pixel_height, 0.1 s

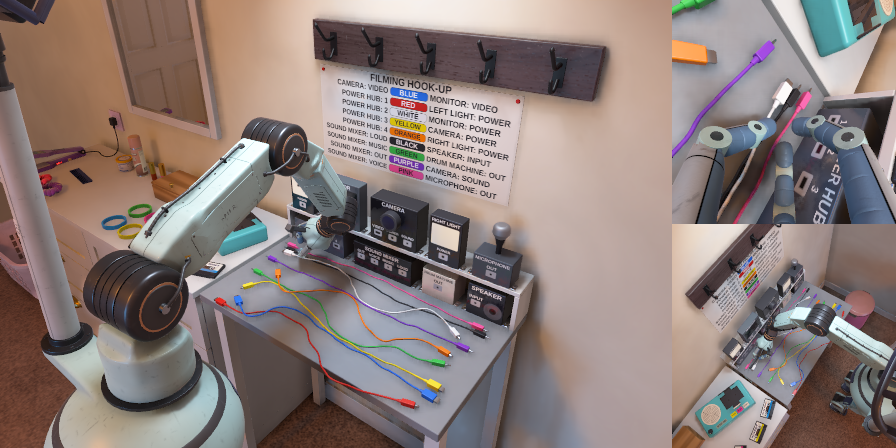R -122 814 1259, -46 71 53, 42 -35 83, 19, tips 0 -17 146, 15 9 147, -15 9 146. Base. Camera 863, -2 51 86, 100 4 0

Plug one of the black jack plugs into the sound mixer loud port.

R302245043500493500490t500505500i496497500m504498500 B500500500
